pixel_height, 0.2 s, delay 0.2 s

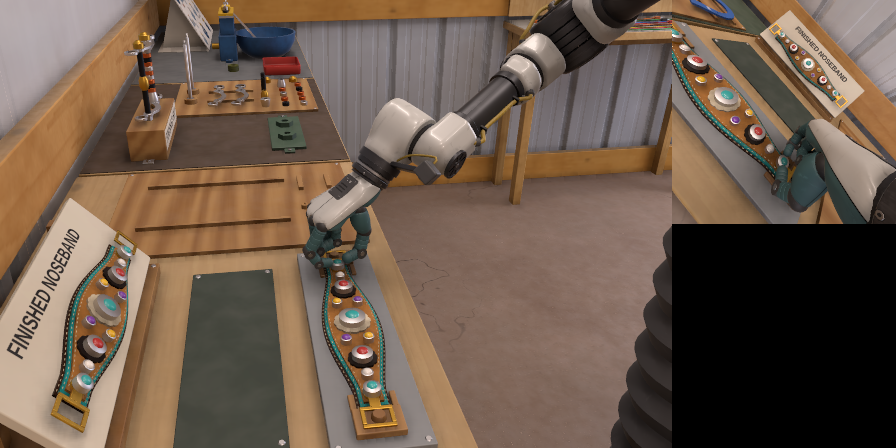R -2 480 797, -4 100 -2, -90 -4 -43, 7, tips 18 31 106, 18 61 107, 6 45 63, -10 43 56, -22 41 51. Base. Camera 498, 0 46 89, 100 0 0

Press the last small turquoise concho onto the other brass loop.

R335265019500501499493t502523488i505478487m500500500r500500501l500500501 B500500501
